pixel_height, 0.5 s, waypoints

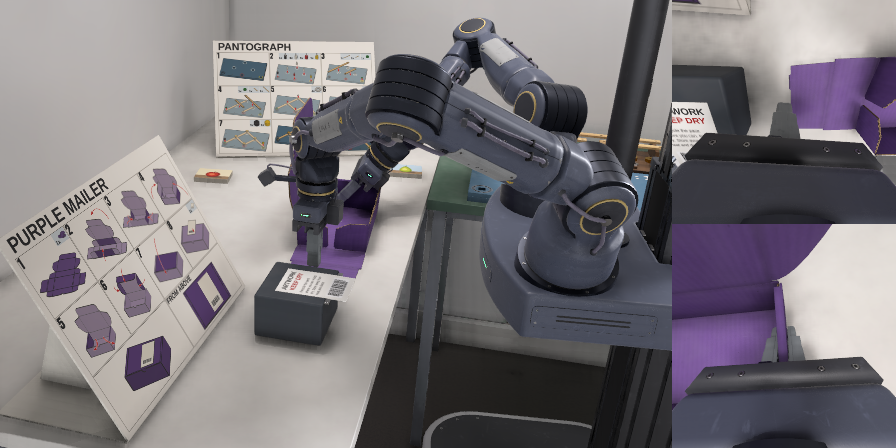R 35 655 1549, -62 78 11, 17 0 98, 10. L -13 622 1195, 0 100 0, 28 0 96, 0. Base. Camera 677, 2 42 91, 100 -4 0

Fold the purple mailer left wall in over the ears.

R338199018501501504499 L315276020500498500500 B500500500
